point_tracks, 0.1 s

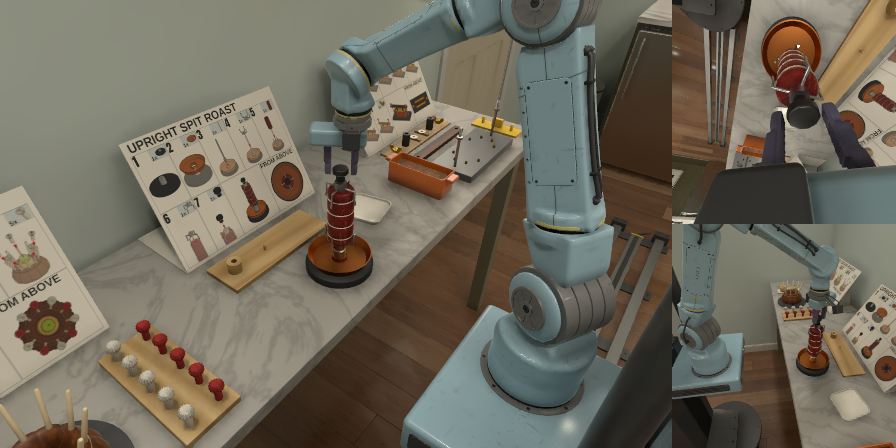R 29 -108 940, -1 80 59, -100 -5 5, 38. Base. Camera 722, 1 -80 -60
0: (351.9, 108.4, 0.868)
1: (365.0, 167.6, 0.938)
2: (334.9, 166.3, 0.941)
base: (0.000, 0.000, 0.000)

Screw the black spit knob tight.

0: (350.2, 107.3, 0.872)
1: (362.6, 163.6, 0.950)
2: (334.2, 167.9, 0.936)
